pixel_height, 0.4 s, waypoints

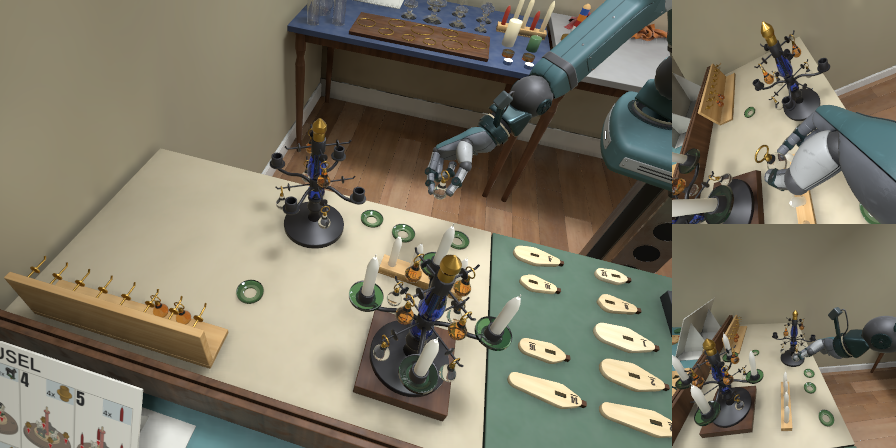R 246 539 605, -31 50 -81, -69 47 55, 13, tips 15 27 124, 15 64 125, 6 45 62. Base. Camera 785, 6 73 68, 100 -8 0

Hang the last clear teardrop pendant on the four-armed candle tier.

R383185158499521500487t501507498i501492498m500500500
